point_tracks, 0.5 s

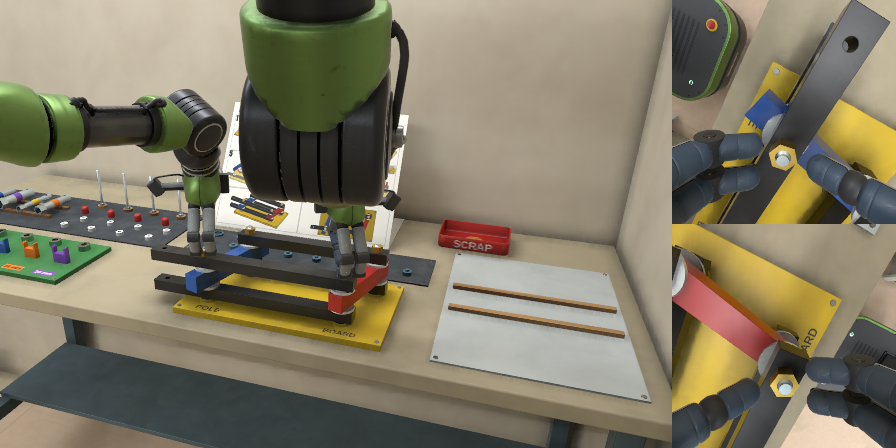R 13 75 872, 0 95 31, 24 31 -92, 29, tips 0 -24 129, 12 22 130, -12 22 130. L -217 45 935, -2 95 31, -11 -31 94, 28, tips 0 23 129, 12 -22 131, -12 -22 131. Base. Camera 496, 2 -93 -38
0: (343.7, 197.4, 0.834)
1: (339.4, 265.3, 0.894)
2: (347.3, 277.3, 0.849)
3: (0.000, -0.024, 0.129)
4: (0.012, 0.022, 0.130)
5: (-0.012, 0.022, 0.130)
10: (201.5, 180.5, 0.897)
11: (207.2, 245.1, 0.957)
12: (204.2, 255.2, 0.912)
13: (0.000, 0.023, 0.129)
14: (0.012, -0.022, 0.131)
15: (-0.012, -0.022, 0.131)
base: (0.000, 0.000, 0.000)

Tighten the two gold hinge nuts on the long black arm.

0: (355.0, 148.2, 0.750)
1: (340.3, 220.9, 0.831)
2: (368.2, 242.2, 0.753)
3: (0.000, -0.045, 0.145)
4: (0.012, 0.044, 0.145)
5: (-0.012, 0.045, 0.146)
10: (166.0, 130.4, 0.829)
11: (170.3, 198.1, 0.911)
12: (176.0, 216.2, 0.829)
13: (0.000, 0.048, 0.145)
14: (0.012, -0.044, 0.146)
15: (-0.012, -0.043, 0.146)
